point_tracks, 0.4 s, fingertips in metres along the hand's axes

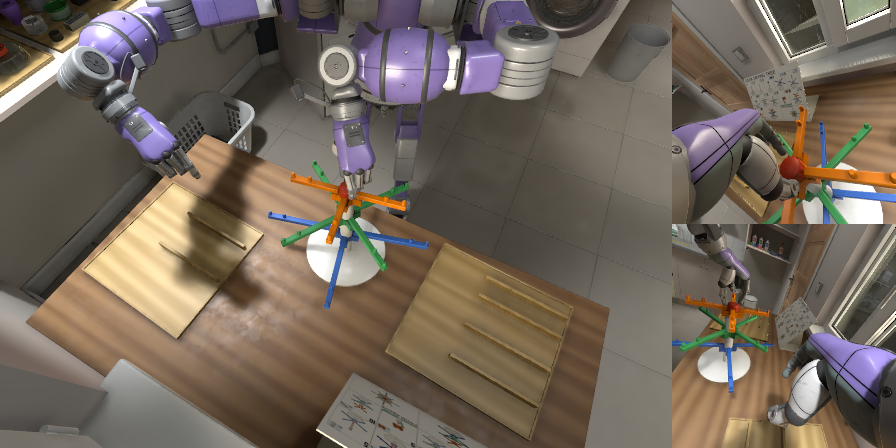R -296 -117 773, 26 43 86, 63 60 -49, 29, tips 15 16 125, 15 77 125, 6 43 74, -10 40 66. L 23 -81 769, 0 51 86, -28 -83 49, 24, tips 15 -20 124, 15 -74 125, 6 -43 74, -10 -40 66. Base. Camera 918, -1 -51 -86
0: (146.2, 125.8, 0.670)
1: (181.9, 158.2, 0.785)
2: (192.6, 171.1, 0.762)
3 thumb: (0.015, 0.016, 0.125)
4 index: (0.015, 0.077, 0.125)
5 middle: (0.006, 0.043, 0.074)
6 ring: (-0.010, 0.040, 0.066)
10: (348.3, 140.7, 0.666)
11: (343.5, 173.9, 0.780)
12: (350.0, 191.1, 0.759)
13 thumb: (0.015, -0.020, 0.124)
14 index: (0.015, -0.074, 0.125)
15 middle: (0.006, -0.043, 0.074)
16 ring: (-0.010, -0.040, 0.066)
base: (0.000, 0.000, 0.000)

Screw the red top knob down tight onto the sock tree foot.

0: (146.3, 126.1, 0.671)
1: (181.9, 158.4, 0.786)
2: (192.6, 171.3, 0.762)
5 middle: (0.006, 0.044, 0.074)
6 ring: (-0.010, 0.040, 0.067)
10: (348.7, 140.8, 0.665)
11: (337.2, 178.7, 0.773)
12: (357.5, 186.2, 0.763)
13 thumb: (0.015, -0.019, 0.124)
16 ring: (-0.010, -0.040, 0.065)
